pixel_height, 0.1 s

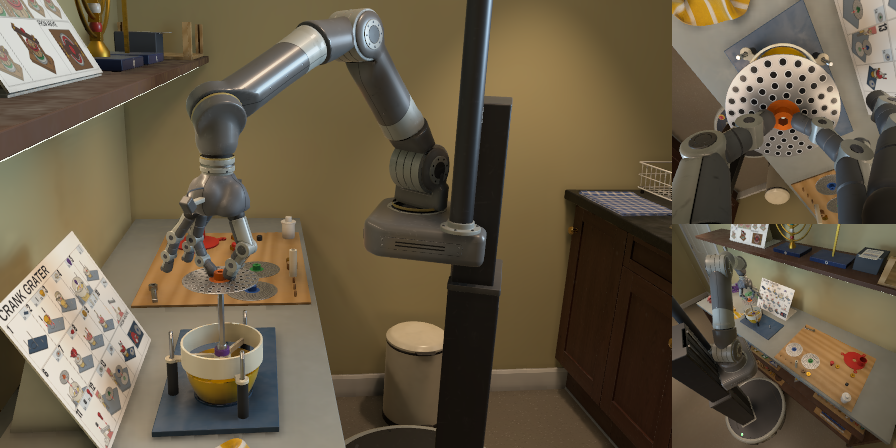R -200 402 1075, 0 100 0, -90 -1 43, 16, tips 0 -22 175, 30 95 176, 0 18 177, -30 96 176. Base. Camera 672, 1 28 96, 100 -3 0

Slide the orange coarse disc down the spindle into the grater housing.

R219270263500500500485t500508497i500500500m500488496r500500500 B500500500
